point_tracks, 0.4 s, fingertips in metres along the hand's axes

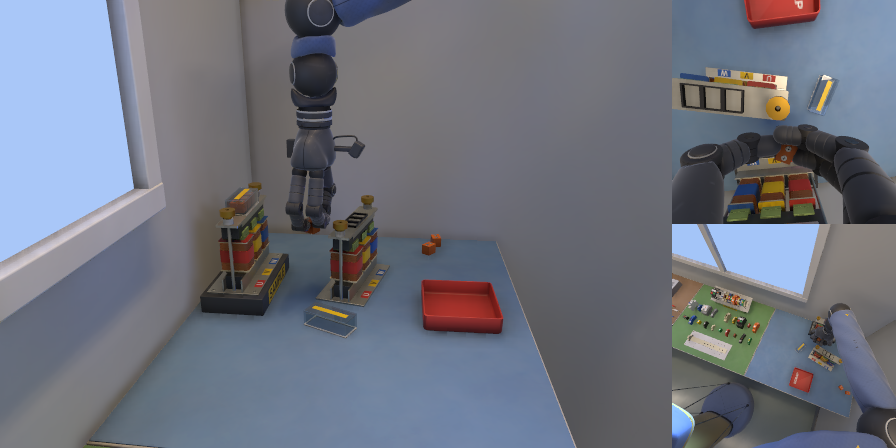R -35 2 952, 0 94 33, -30 32 -90, 1, tips 0 -15 160, 15 -2 156, -15 20 163. Base. Camera 1322, -1 -94 -34
0: (314.1, 158.5, 0.911)
1: (317.2, 222.4, 0.961)
2: (313.4, 226.2, 0.942)
3 thumb: (0.000, -0.015, 0.160)
4 index: (0.015, -0.002, 0.156)
5 middle: (-0.015, 0.020, 0.163)
base: (0.000, 0.000, 0.000)

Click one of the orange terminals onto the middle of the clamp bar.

0: (347.8, 138.7, 0.959)
1: (348.4, 200.6, 1.008)
2: (347.8, 203.8, 0.989)
3 thumb: (0.000, 0.006, 0.145)
4 index: (0.015, -0.008, 0.153)
5 middle: (-0.015, -0.007, 0.148)
